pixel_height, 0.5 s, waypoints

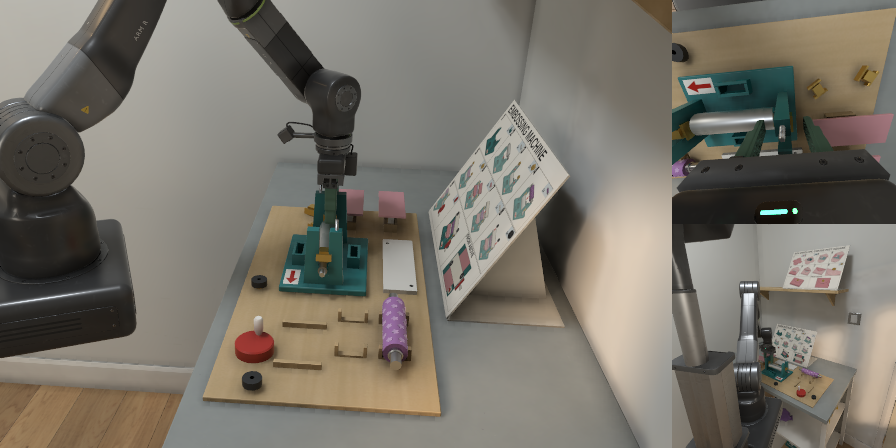R 8 512 1115, 1 100 0, 6 0 100, 54. Base. Camera 600, 1 44 90, 100 -3 0

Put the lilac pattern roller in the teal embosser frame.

R331197113500505501500 B500500500
